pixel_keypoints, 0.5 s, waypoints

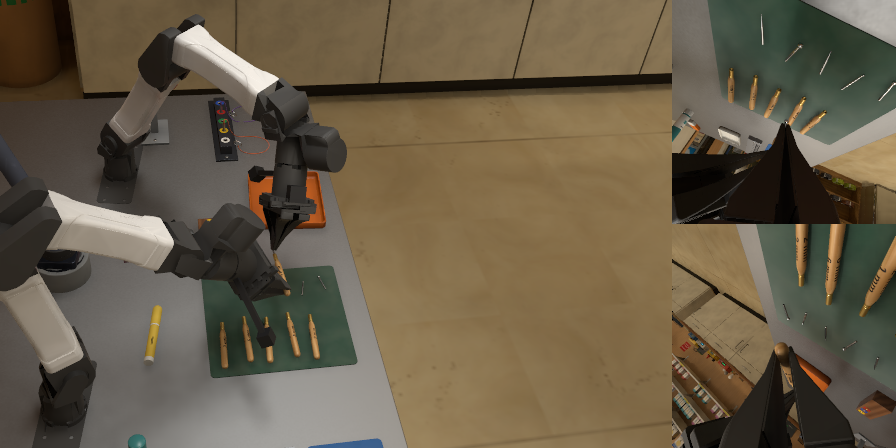R -89 109 1420, 44 10 89, -73 62 29, 10. L -109 35 1492, -11 99 12, 92 6 40, 1. Camera 1133, 8 -74 -66

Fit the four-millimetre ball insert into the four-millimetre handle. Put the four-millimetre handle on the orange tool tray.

R408593500450592501442602499 L446431498442532498434531499
